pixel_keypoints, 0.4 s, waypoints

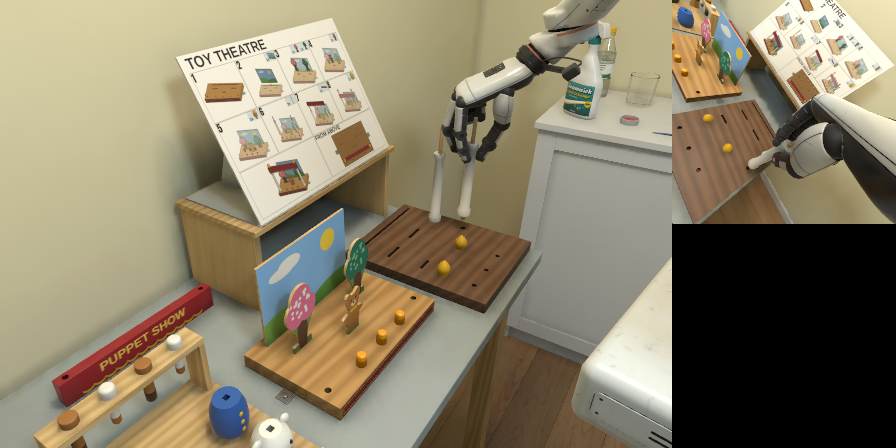R 280 -149 1084, -4 83 56, -100 -8 5, 9, tips 21 49 176, 34 78 179, 9 81 178, -14 61 80, -31 60 73. Base. Camera 610, -2 -86 -50

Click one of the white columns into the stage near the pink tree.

R632309439626399443616398442t503518495i497491496m499492496r500500500l501500500
